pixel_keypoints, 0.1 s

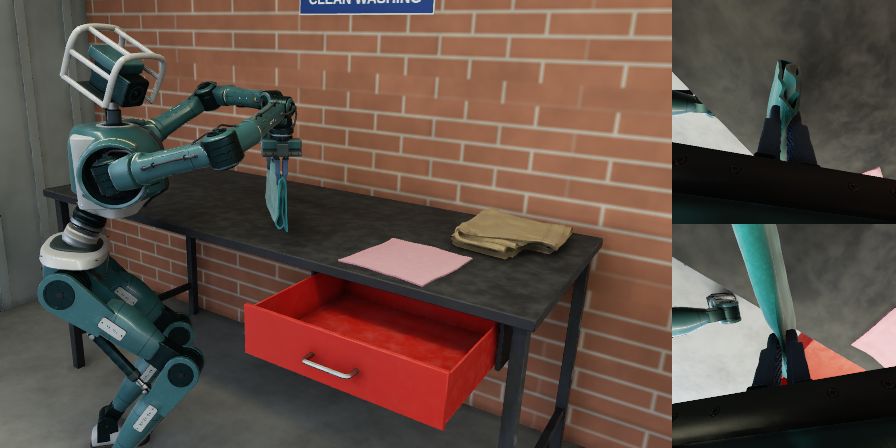R -158 -126 1713, -3 96 29, 98 -3 20, 7. L -209 -190 1931, -3 96 29, 98 -3 19, 8. Base. Camera 1377, 3 -96 -29

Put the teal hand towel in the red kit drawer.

R445372500441434500447434499 L435356500438411499432411500 B541468447
